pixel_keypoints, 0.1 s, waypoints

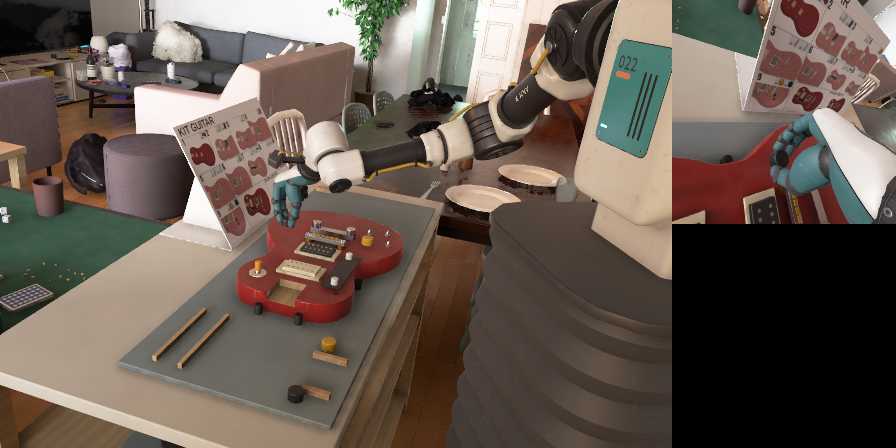R -106 -12 1252, -9 91 40, -56 -38 73, 17, tips 14 30 124, 24 61 125, 6 63 125, -10 43 56, -22 42 51. Base. Camera 604, 9 -91 -40

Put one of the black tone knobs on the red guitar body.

R467400549464478551462472544t501510498i499494498m500495498r500500500l501499500 B500500500
